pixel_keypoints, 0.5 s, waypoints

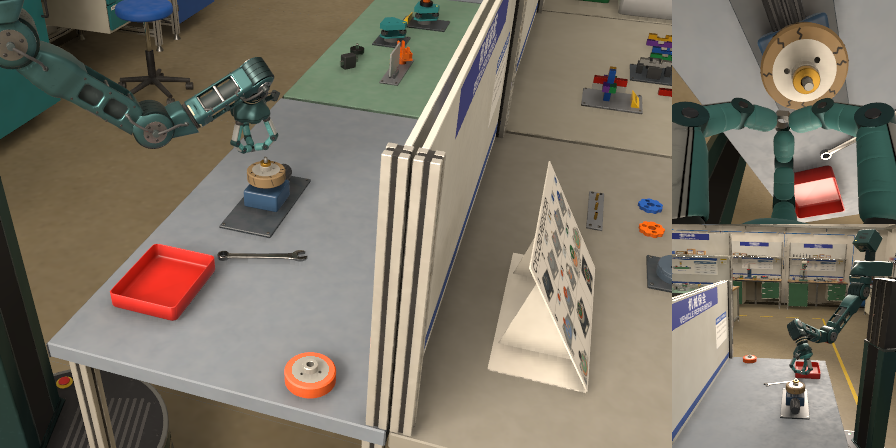R -213 -188 1896, -2 83 56, 37 52 -77, 12, tips 0 -16 136, 12 7 135, -12 7 135. Base. Camera 1059, 2 -83 -55

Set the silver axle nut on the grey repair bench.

R395334503398395501397402504t500502499i496499498m502500499 B500500500
